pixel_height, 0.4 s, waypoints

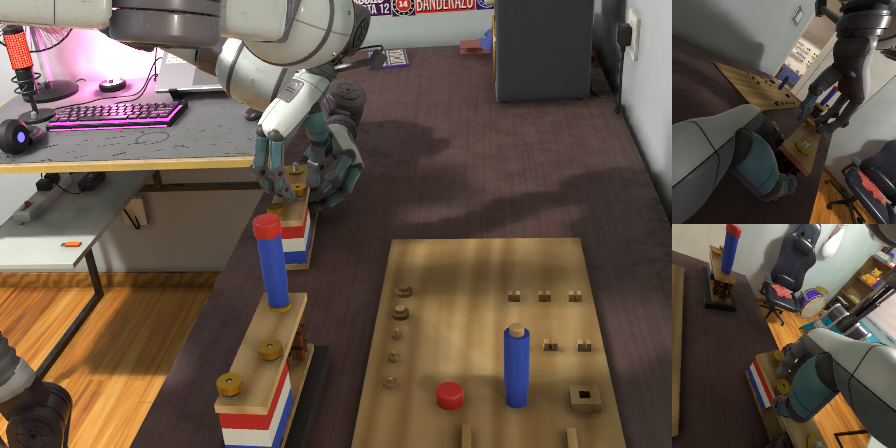R -112 523 1163, -1 100 1, -81 0 -59, 34, tips 21 31 153, 34 84 154, 9 85 154. L -114 590 1266, -68 38 -63, -68 -1 73, 38, tips 21 -28 153, 30 -85 154, 6 -88 155. Base. Camera 634, -4 46 89, 100 10 0

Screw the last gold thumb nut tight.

R295182110500501500494t500503500i500497500m500496500 L302192043500500500485t501490498i500507499m499505498 B500500500
